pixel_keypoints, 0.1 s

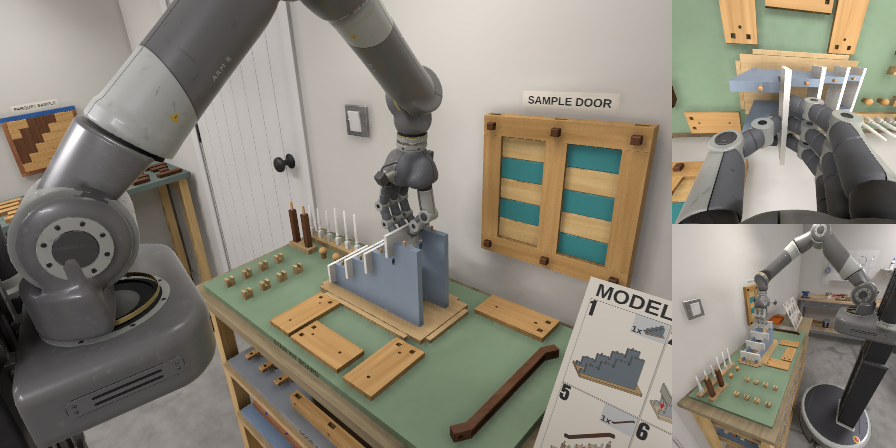R 155 3 971, 4 88 48, -66 -34 67, 1, tips 0 -13 175, 30 11 177, 0 11 177, -30 11 178. Base. Camera 647, -11 -91 -41

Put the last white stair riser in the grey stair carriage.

R573426500573505502569502498t500527484i500485494m500486493r500485494 B500500500
